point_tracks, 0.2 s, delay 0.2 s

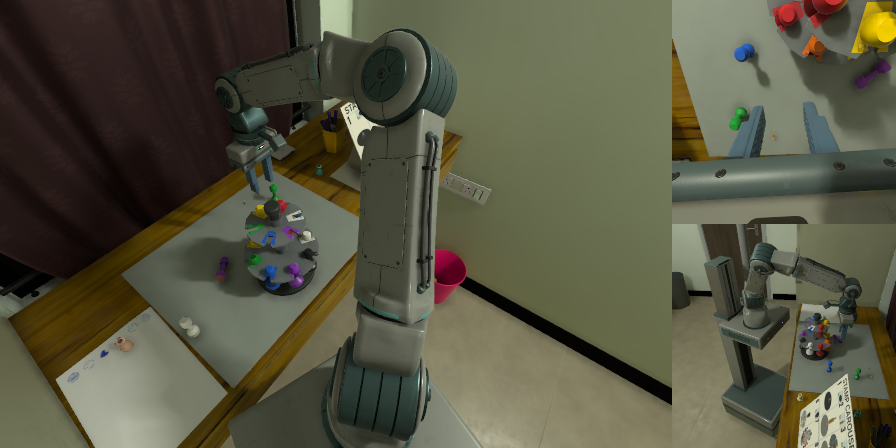R -179 -102 751, 1 67 74, -56 62 -55, 38. Base. Camera 696, 0 -66 -75
0: (250.5, 137.2, 0.662)
1: (268.9, 174.3, 0.767)
2: (252.4, 187.2, 0.735)
base: (0.000, 0.000, 0.000)

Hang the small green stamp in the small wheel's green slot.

0: (258.5, 139.9, 0.775)
1: (273.4, 171.3, 0.881)
2: (260.1, 183.0, 0.848)
